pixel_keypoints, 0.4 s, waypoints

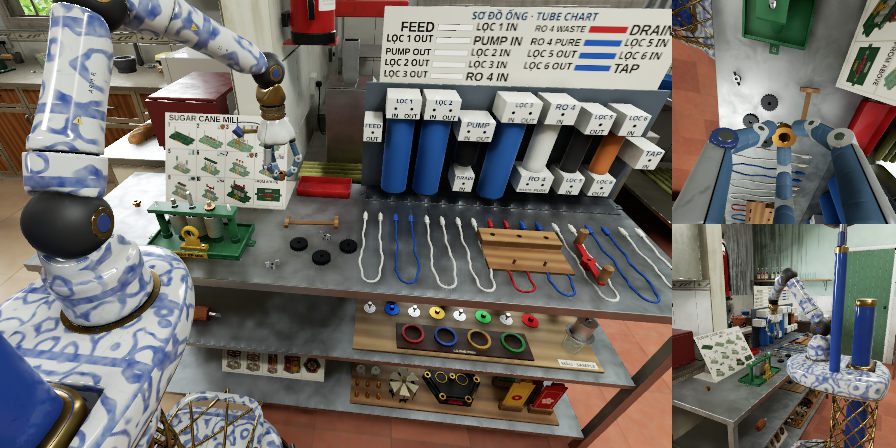R -147 -136 906, 1 80 60, 43 -54 72, 22, tips 0 -18 146, 16 9 147, -18 10 146. Base. Camera 649, 0 -80 -59

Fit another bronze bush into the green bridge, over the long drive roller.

R377357496383427500389419490t500511495i487491493m511493495 B500500500
